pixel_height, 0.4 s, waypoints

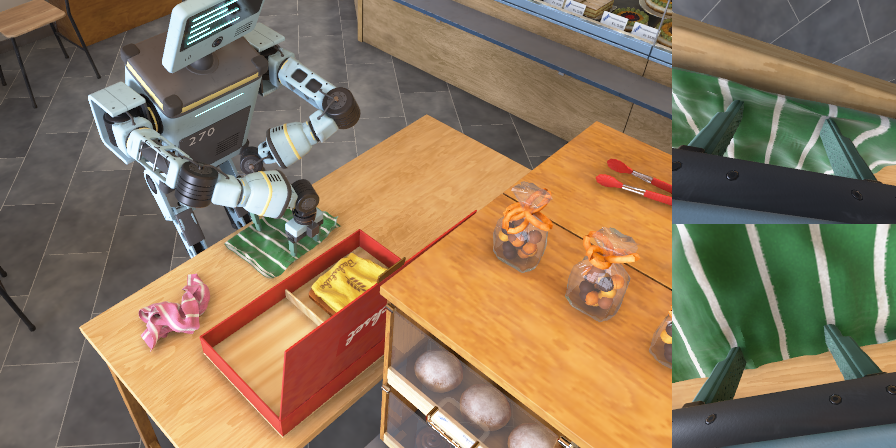R -123 1416 1381, -4 100 4, 70 0 72, 82. L -237 1415 1495, 19 96 -22, 69 3 72, 82. Base. Camera 1433, -1 69 72, 100 2 0

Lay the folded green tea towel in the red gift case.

R304246010500500500492 L269220013500500500492
